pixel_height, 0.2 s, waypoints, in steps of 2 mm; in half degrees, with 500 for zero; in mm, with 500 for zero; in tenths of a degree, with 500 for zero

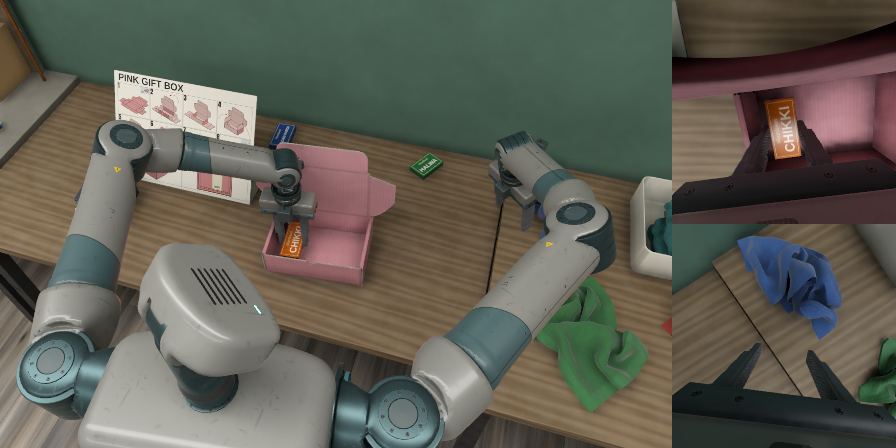R 413 1114 895, 21 97 12, 50 0 -87, 84. L -143 1152 855, 0 100 0, 98 0 -18, 49. Base. Camera 1972, -2 79 62, 100 3 0

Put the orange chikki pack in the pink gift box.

R512212429500500500500 L294243399500500500496 B500500500
